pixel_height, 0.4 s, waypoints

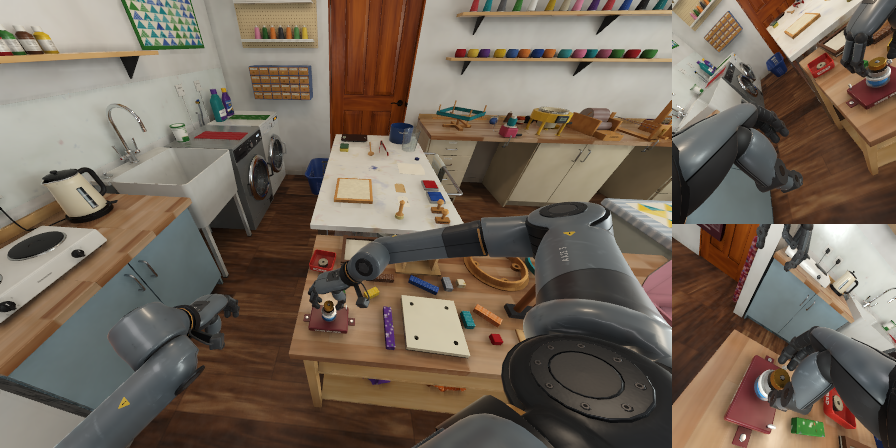R -23 597 365, 0 100 0, -98 0 22, 43, tips 17 17 123, 26 76 124, 6 76 124, -13 40 67. L -266 533 264, 1 100 0, 2 0 -100, 58, tips 17 -10 124, 27 -84 125, 6 -84 124, -13 -40 66. Base. Camera 690, 0 63 78, 100 0 0

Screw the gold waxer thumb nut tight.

R327303092500450501501t500500500i500500500m500500500r500500500 L225326156500500500501t500500500i500500500m500500500r500500500 B500500500
